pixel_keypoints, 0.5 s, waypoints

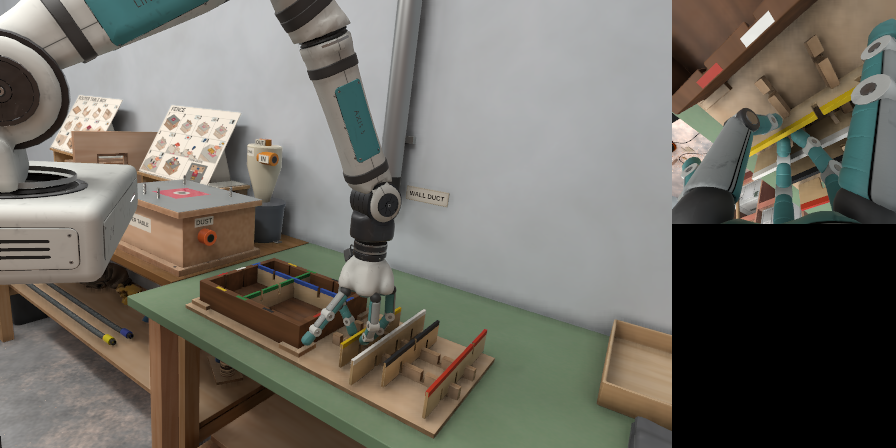R 47 202 825, -9 97 25, 80 21 -56, 19, tips 0 -17 147, 112 -37 130, 10 14 147, -11 14 147, -113 -37 129. Camera 456, 8 -96 -25

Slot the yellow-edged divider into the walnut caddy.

R530570500517656496530663504t500505500i499500500m497495500r504495500l499500499
